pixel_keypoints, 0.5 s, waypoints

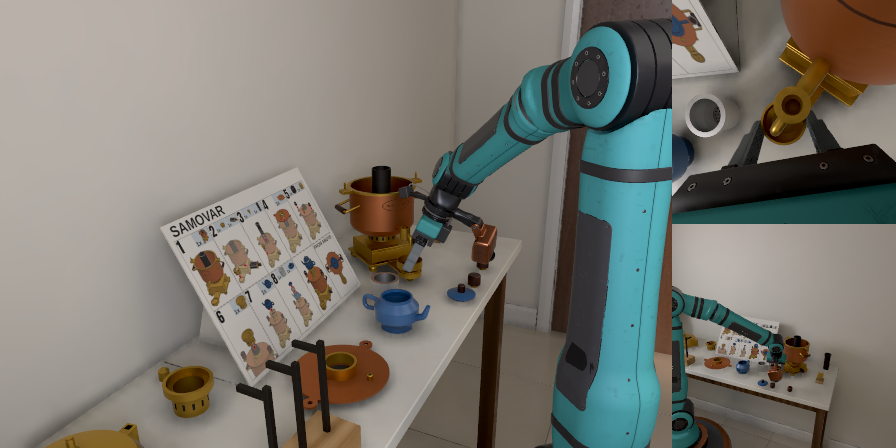R 172 82 1285, -36 82 44, 33 -33 89, 57. Camera 564, -4 -94 -33

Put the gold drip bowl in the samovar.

R597487500570564495579542505
